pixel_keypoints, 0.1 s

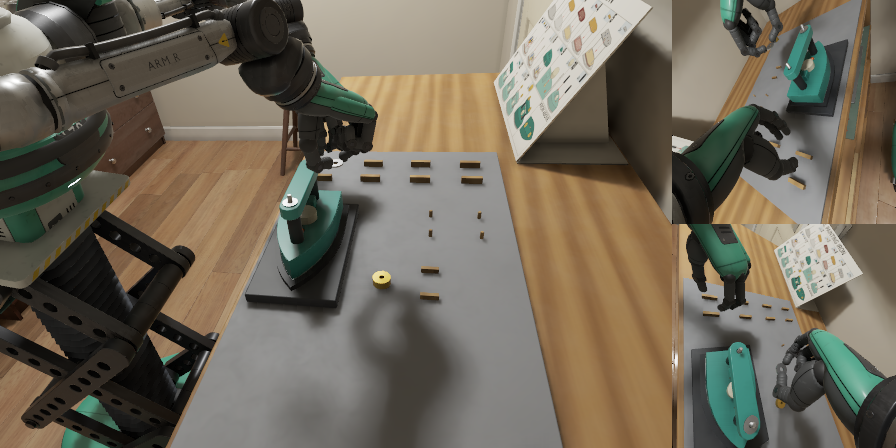R 4 -77 591, 9 79 60, 77 -44 46, 6, tips 17 31 107, 18 60 109, 7 45 64, -10 42 58, -22 41 52. L -34 -146 783, 9 80 60, -54 -47 70, 37, tips 15 -21 125, 23 -73 125, 6 -73 125, -10 -40 66, -22 -39 59. Base. Camera 442, -9 -80 -60

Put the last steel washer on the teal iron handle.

R470261550475394545486385543t500504498i501495497m500500500r500500500l501500500 L471275500t500500500m500500500r500500500l500500500 B500500500
